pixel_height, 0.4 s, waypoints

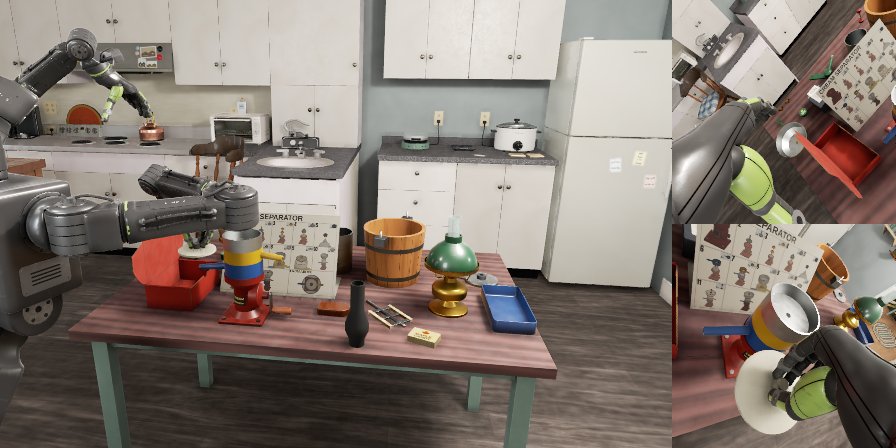R -386 461 1299, 0 100 0, 72 0 69, 10, tips 15 32 125, 21 57 126, 4 57 126, -12 51 122, -28 53 109. L -591 136 1429, 0 100 0, -44 0 -90, 96, tips 15 29 113, 21 -122 114, 4 -122 115, -13 -123 111, -29 -119 91. Base. Camera 748, 0 30 95, 100 -1 0

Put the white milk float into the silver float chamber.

R226203378500500500490t499511496i499496499m501494498r500500500l500500500 L127118612500500500500t500500500i500500500m500500500r500500501l500500501 B500500500
